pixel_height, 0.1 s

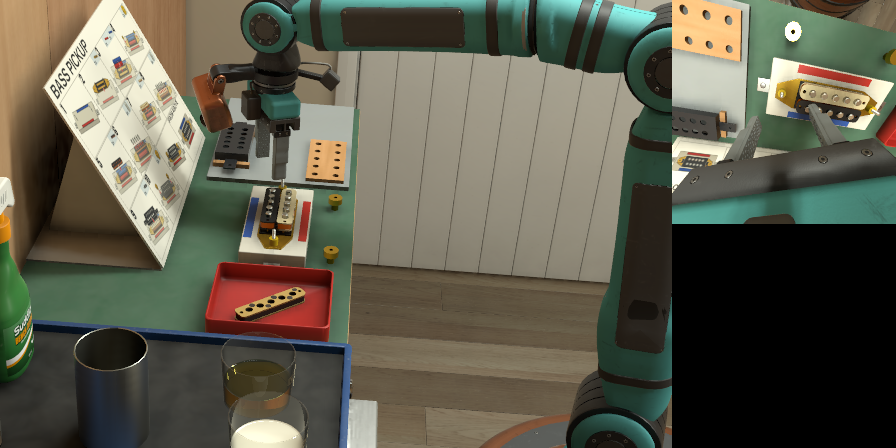R -49 777 1523, 0 100 -1, 37 0 -93, 66. Camera 858, 3 50 86, 100 -7 0

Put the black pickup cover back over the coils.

R252136077500445500500
